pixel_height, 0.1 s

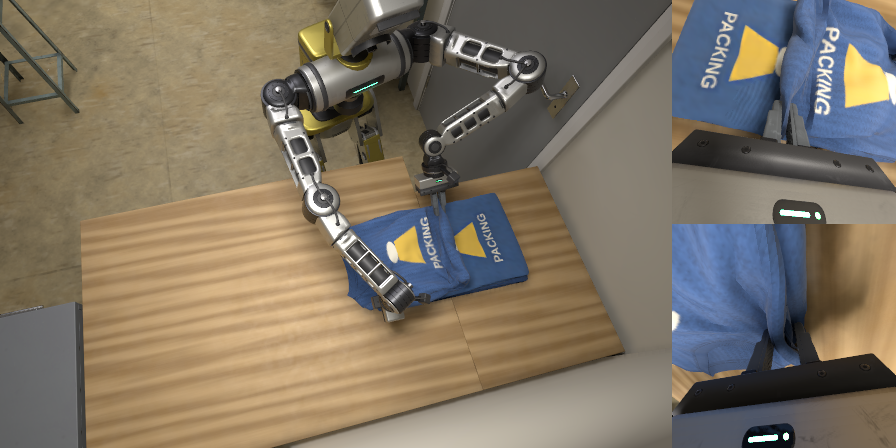R 165 1204 256, -4 98 17, 23 18 -96, 29. L 332 1140 508, 23 76 -60, -96 8 -27, 8. Base. Camera 1223, 2 93 38, 100 -3 0

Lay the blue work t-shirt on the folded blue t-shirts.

R382301016500500500496 L439209083500500500496 B500500500
